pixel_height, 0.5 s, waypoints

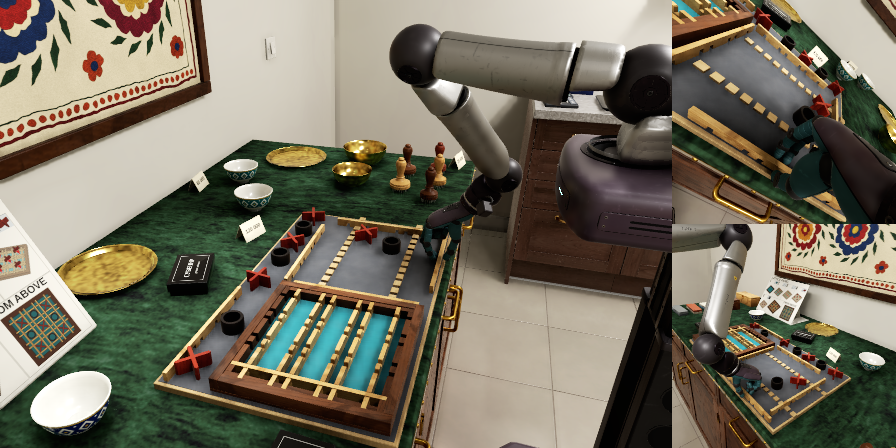R 239 606 1026, 0 100 0, -95 0 31, 14, tips 15 32 125, 24 61 126, 7 62 126, -10 40 66, -21 39 59. Base. Camera 643, 0 46 89, 100 1 0

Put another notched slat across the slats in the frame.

R439254036500500500486t500506500i500493500m500494500r500500500l500500500 B500500500
